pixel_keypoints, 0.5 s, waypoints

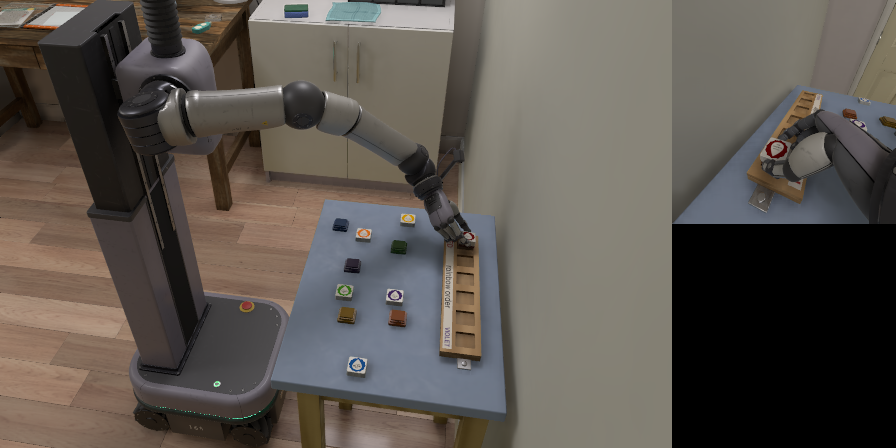R 276 25 1225, 68 66 33, -18 58 -79, 19, tips 13 17 105, 12 61 106, 5 36 61, -9 34 55. Base. Camera 851, -1 -76 -64

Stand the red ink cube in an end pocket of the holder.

R592461502628511499628525503t500501500i500498500m500500500r500500500
